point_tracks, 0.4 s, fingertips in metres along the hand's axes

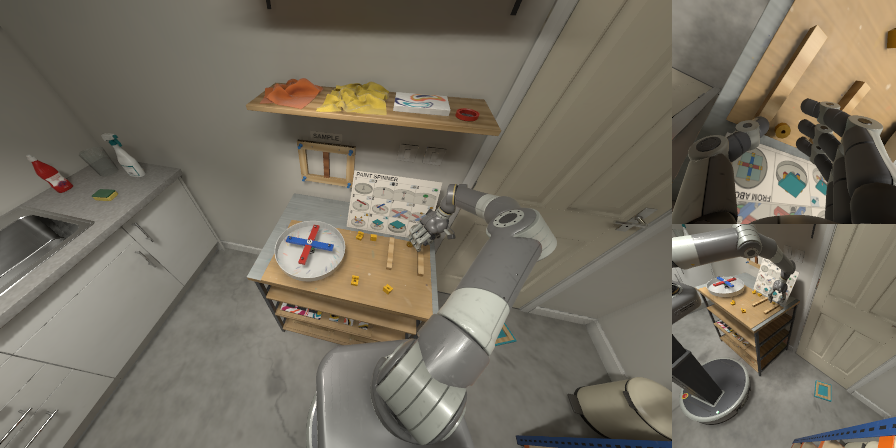R 399 87 1056, -26 71 65, -91 5 -41, 39, tips 0 -33 176, 30 30 178, 0 30 178, -30 30 178. Base. Camera 1760, 0 -67 -74
0: (434.0, 223.3, 0.977)
1: (424.8, 241.0, 1.068)
2: (415.2, 242.0, 1.044)
3 thumb: (0.000, -0.033, 0.176)
4 index: (0.030, 0.030, 0.178)
5 middle: (0.000, 0.030, 0.178)
6 ring: (-0.030, 0.030, 0.178)
base: (0.000, 0.000, 0.000)

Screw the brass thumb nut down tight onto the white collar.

0: (428.6, 221.5, 0.984)
1: (421.7, 238.6, 1.077)
2: (412.5, 241.3, 1.052)
4 index: (0.030, 0.031, 0.178)
6 ring: (-0.030, 0.031, 0.178)
